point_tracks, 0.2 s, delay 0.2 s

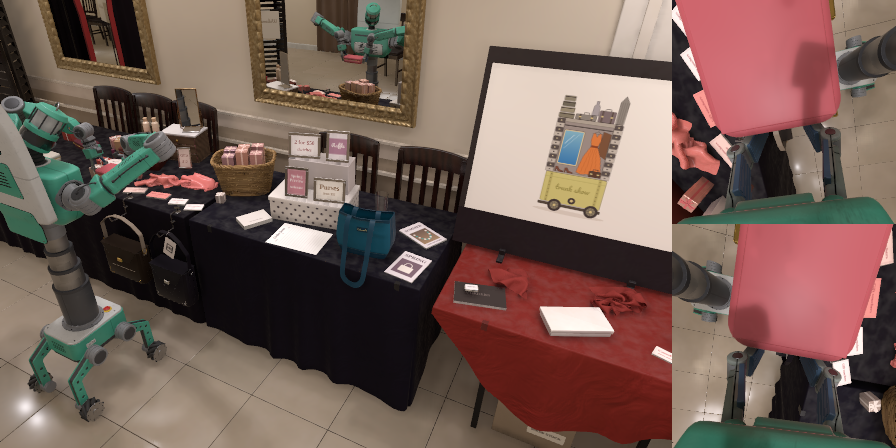R -1015 -220 2441, -24 76 61, 46 -47 76, 45. L -1197 -269 2523, 24 89 40, -46 47 -76, 44. Base. Camera 1345, -1 -85 -52
0: (130.1, 158.5, 2.368)
1: (125.4, 181.4, 2.417)
2: (135.5, 176.2, 2.466)
10: (91.2, 148.5, 2.476)
11: (96.3, 173.1, 2.499)
12: (106.5, 168.2, 2.547)
base: (0.000, 0.000, 0.000)

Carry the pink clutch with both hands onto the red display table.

0: (129.6, 158.3, 2.368)
1: (124.9, 181.1, 2.417)
2: (134.8, 175.9, 2.466)
10: (91.3, 148.4, 2.474)
11: (96.7, 172.9, 2.497)
12: (106.8, 168.1, 2.545)
base: (-0.004, -0.018, 0.000)
